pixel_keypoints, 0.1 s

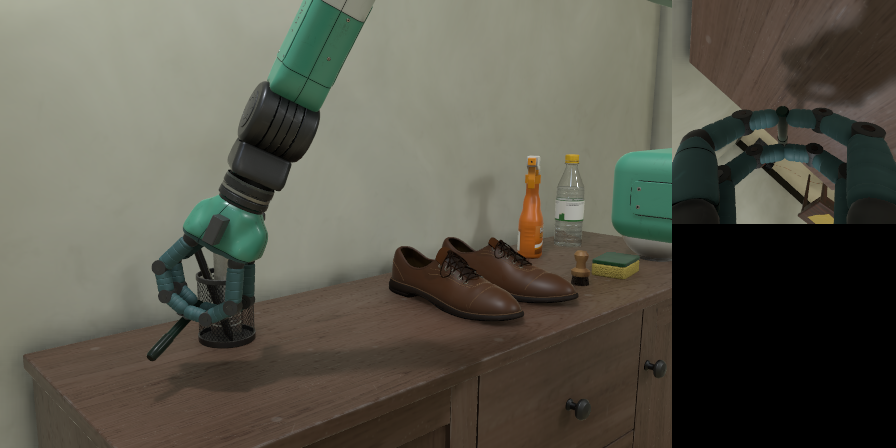R -174 108 785, -44 88 16, 87 46 -15, 6, tips 19 -11 131, 18 10 131, -18 6 130, -18 -6 130. Camera 329, -1 -98 -17

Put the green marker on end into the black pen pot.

R402482502353603514367615519t500503498i500494497m500496498r500504498
